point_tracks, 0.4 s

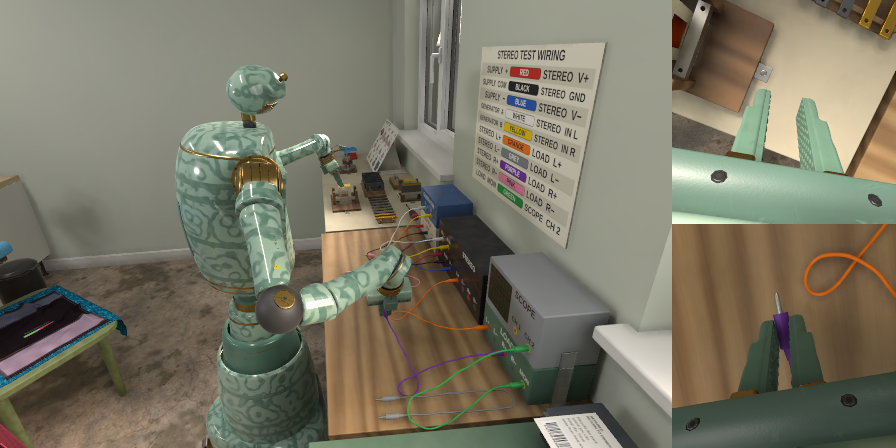R 133 234 1049, 2 67 74, 99 -10 6, 11. L 19 -185 1761, 44 77 46, 25 39 -89, 23. Base. Camera 707, -7 -91 -41
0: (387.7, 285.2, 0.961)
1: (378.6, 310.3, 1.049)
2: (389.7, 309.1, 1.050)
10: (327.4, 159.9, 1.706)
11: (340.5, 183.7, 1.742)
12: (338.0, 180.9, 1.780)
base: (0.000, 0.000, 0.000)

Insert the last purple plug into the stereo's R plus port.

0: (395.0, 277.5, 0.972)
1: (392.6, 302.0, 1.062)
2: (400.1, 302.5, 1.057)
10: (327.5, 159.9, 1.705)
11: (340.5, 183.7, 1.742)
12: (338.1, 180.9, 1.780)
